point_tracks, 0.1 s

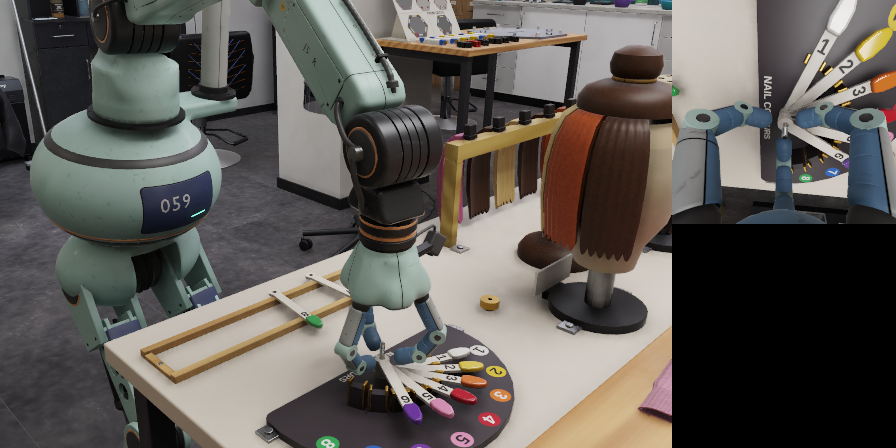R 50 153 759, -2 91 42, 31 40 -86, 28, tips 0 -22 133, 19 11 132, -19 11 133. Base. Camera 448, 1 -93 -36
0: (384.8, 264.5, 0.709)
1: (372.2, 346.4, 0.780)
2: (387.8, 371.2, 0.738)
3: (0.000, -0.022, 0.133)
4: (0.019, 0.011, 0.132)
5: (-0.019, 0.011, 0.133)
base: (0.000, 0.000, 0.000)

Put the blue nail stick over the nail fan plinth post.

0: (382.5, 244.5, 0.709)
1: (369.9, 328.4, 0.779)
2: (385.6, 351.9, 0.738)
4: (0.019, 0.010, 0.132)
5: (-0.020, 0.011, 0.133)
